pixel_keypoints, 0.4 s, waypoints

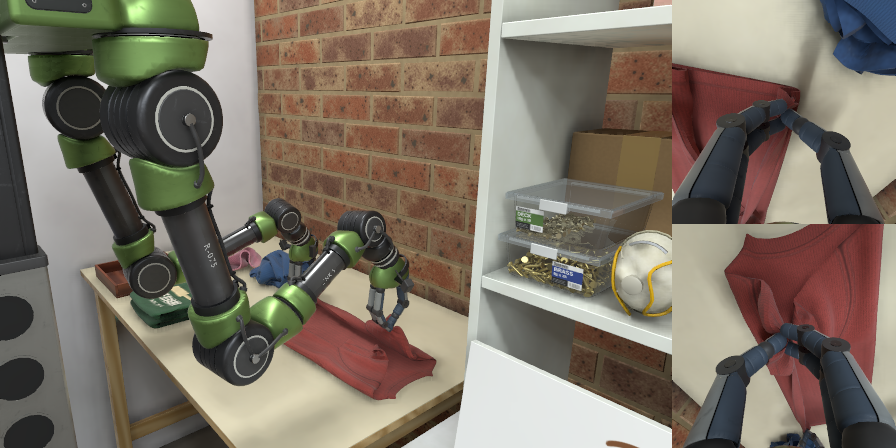R 114 214 1092, 1 96 27, -88 14 -46, 0, tips 0 -6 145, 12 5 146, -12 5 147. L -86 179 1384, 1 96 27, 67 -21 71, 0, tips 0 5 146, 12 -5 146, -12 -5 146. Base. Camera 587, 0 -96 -27

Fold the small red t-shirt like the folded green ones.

R538601484541676484533679484t500531479i500476486m500474485 L462540495467599495461602495t500468478i500525486m500524486 B500500500
